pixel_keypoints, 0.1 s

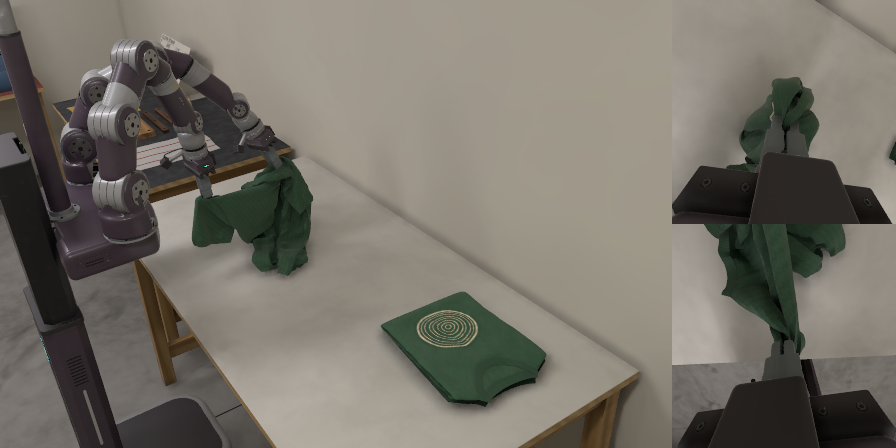R -374 -91 1927, 11 81 58, 62 40 -68, 3. L -186 -188 2067, 44 69 57, 66 17 -73, 7. Base. Camera 1137, -6 -86 -50

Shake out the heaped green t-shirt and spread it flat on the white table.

R363400493369451495375457492 L420364500441409502438407498 B500500500
